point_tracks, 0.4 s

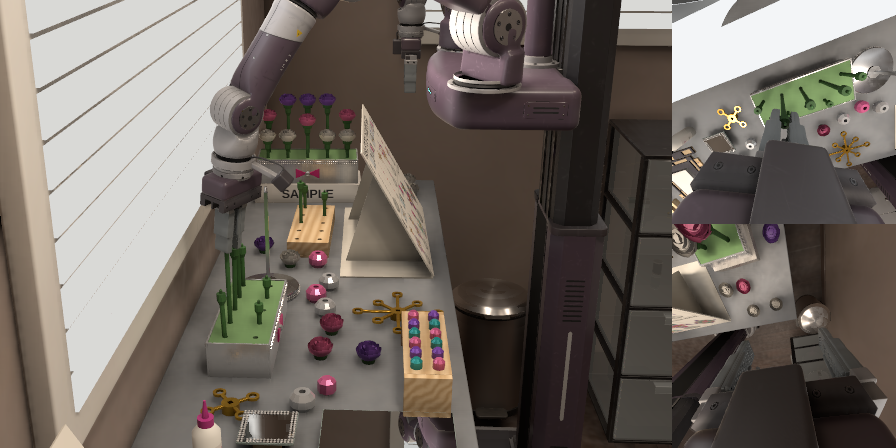R 191 -363 2290, 0 94 35, 6 -35 93, 94. L -175 29 1437, -11 90 42, 55 -30 78, 14. Base. Camera 741, 0 -94 -35
0: (410.0, 36.2, 2.248)
1: (409.2, 87.5, 2.237)
2: (408.3, 78.6, 2.343)
10: (231.8, 172.6, 1.386)
11: (234.0, 237.5, 1.450)
12: (220.7, 244.0, 1.424)
base: (0.000, 0.000, 0.000)

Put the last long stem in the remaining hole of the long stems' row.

0: (409.9, 36.2, 2.248)
1: (409.2, 87.5, 2.237)
2: (408.2, 78.6, 2.344)
10: (229.0, 184.4, 1.391)
11: (230.1, 249.6, 1.450)
12: (222.1, 253.8, 1.434)
